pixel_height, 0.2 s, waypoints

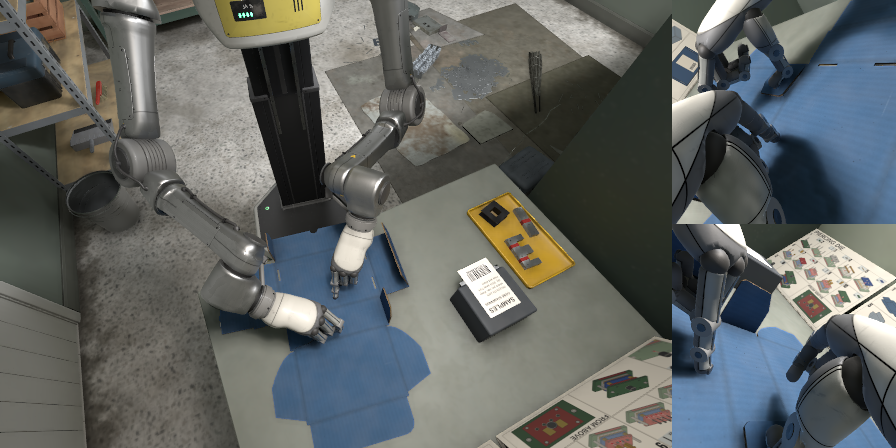R -54 741 182, 32 94 -10, 90 -34 -29, 30, tips 15 19 122, 16 83 124, 7 47 80, -11 43 71. L -6 751 312, 0 100 -1, 34 1 94, 74, tips 9 11 132, 17 -111 135, 7 -47 80, -11 -44 71. Base. Camera 766, -3 86 51, 100 3 0

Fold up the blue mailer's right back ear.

R322326023500500500503t499497501i500500500m500500500r500500500 L343272009499500501498t501496501i500492497m500500499r500500500 B500500500
